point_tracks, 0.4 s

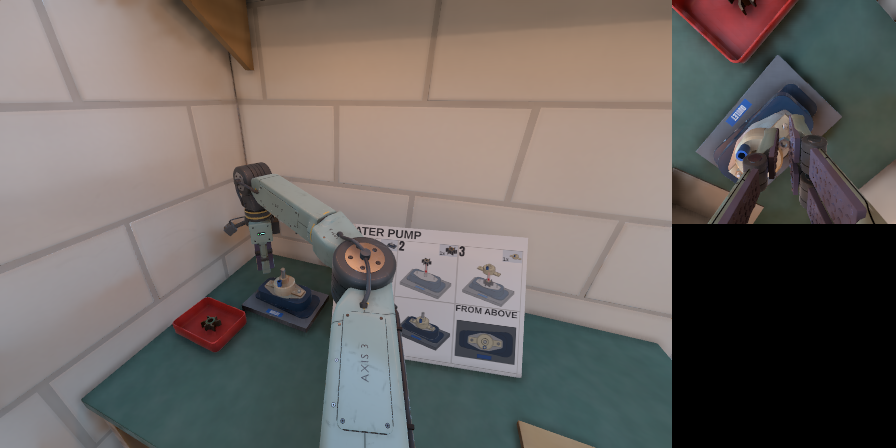R -194 115 712, 0 90 43, -32 -41 85, 9. Base. Camera 545, 0 -90 -44
0: (259.2, 225.6, 0.660)
1: (265.3, 267.5, 0.699)
2: (264.4, 261.7, 0.724)
base: (0.000, 0.000, 0.000)

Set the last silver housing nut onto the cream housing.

0: (260.3, 232.5, 0.669)
1: (266.4, 273.0, 0.711)
2: (265.6, 267.7, 0.732)
